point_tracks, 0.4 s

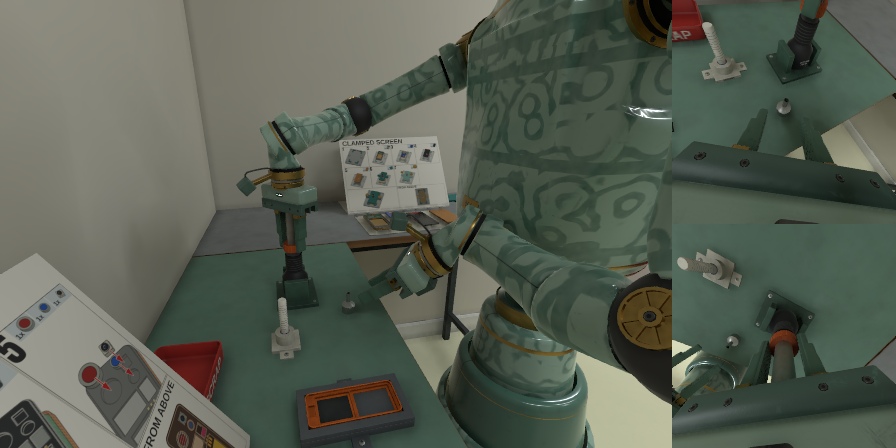R -89 39 654, 3 94 34, -78 -19 59, 37. L 66 122 595, -68 51 53, 43 -31 85, 46. Base. Camera 374, -2 -94 -33
0: (286.9, 184.5, 0.613)
1: (301.5, 245.3, 0.637)
2: (281.9, 238.9, 0.671)
10: (423.7, 259.8, 0.531)
11: (376.0, 280.4, 0.623)
12: (364.1, 297.5, 0.567)
base: (0.000, 0.000, 0.000)

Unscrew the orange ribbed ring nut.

0: (287.4, 184.7, 0.613)
1: (304.0, 246.1, 0.634)
2: (280.6, 238.6, 0.674)
10: (423.8, 259.8, 0.531)
11: (376.0, 280.4, 0.623)
12: (364.1, 297.5, 0.567)
